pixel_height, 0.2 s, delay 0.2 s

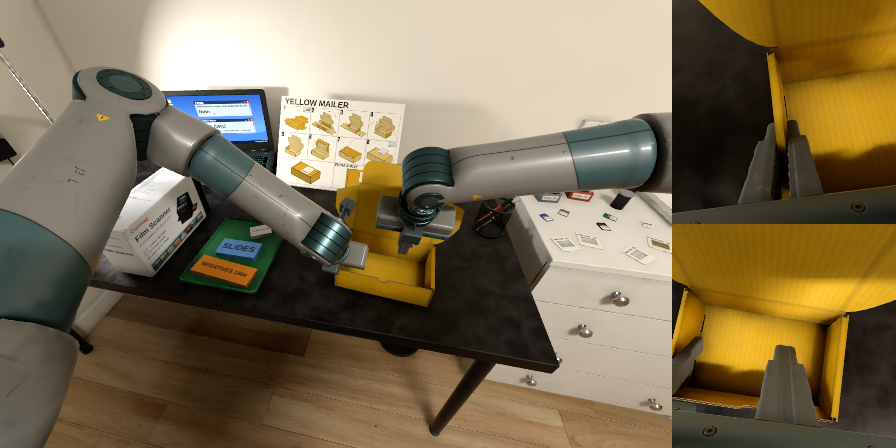R 150 448 450, 8 92 39, 97 3 -25, 0. L 17 533 487, 14 82 56, 96 2 -27, 8. Base. Head 12 40. Camera 559, 0 65 76, 100 0 0

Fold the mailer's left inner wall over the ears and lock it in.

R350232099471499520501 L342260027500500500496 B500500500 E500500
